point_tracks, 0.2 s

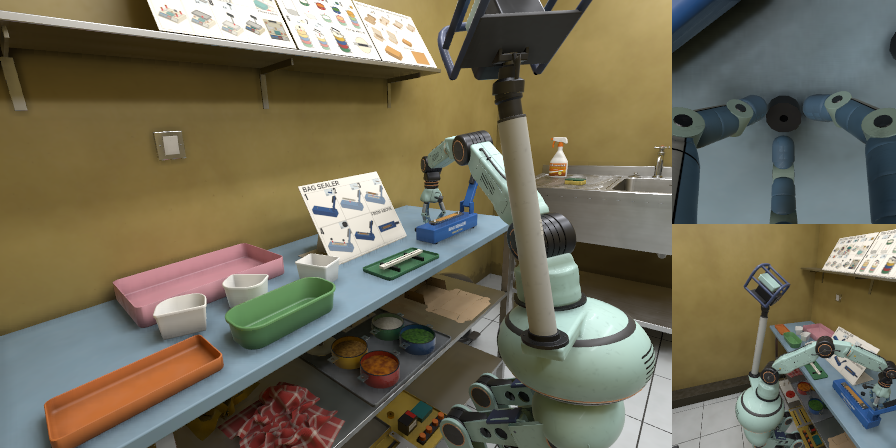R 425 -14 1543, 7 97 25, -93 -3 36, 31, tips 0 -23 146, 21 12 146, -21 11 146. Base. Camera 435, -7 -96 -25
0: (430.3, 193.4, 1.512)
1: (436.2, 220.1, 1.534)
2: (424.4, 219.8, 1.552)
3: (0.000, -0.023, 0.146)
4: (0.021, 0.012, 0.146)
5: (-0.021, 0.011, 0.146)
base: (0.000, 0.000, 0.000)

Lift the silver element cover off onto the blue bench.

0: (430.3, 185.5, 1.504)
1: (437.7, 212.4, 1.523)
2: (422.9, 212.2, 1.545)
3: (0.000, -0.030, 0.146)
4: (0.025, 0.015, 0.146)
5: (-0.026, 0.015, 0.147)
